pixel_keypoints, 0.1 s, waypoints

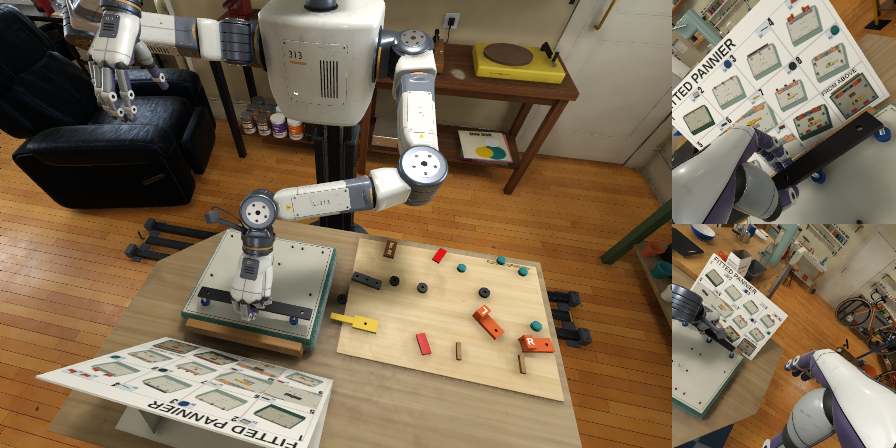R -369 -244 609, 1 62 78, -21 77 -61, 96, tips 15 -12 123, 21 106 124, 4 106 125, -13 107 122, -28 104 102. L -180 171 689, 2 64 77, 22 -76 62, 19, tips 15 -31 124, 23 -65 125, 7 -65 125, -10 -43 56, -22 -42 51. Base. Camera 772, -1 -62 -78

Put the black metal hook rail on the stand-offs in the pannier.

R277210500328290500294336500 L394573517410607508407622521t502481493i499511497m500509497r500500500l501501501 B500499500
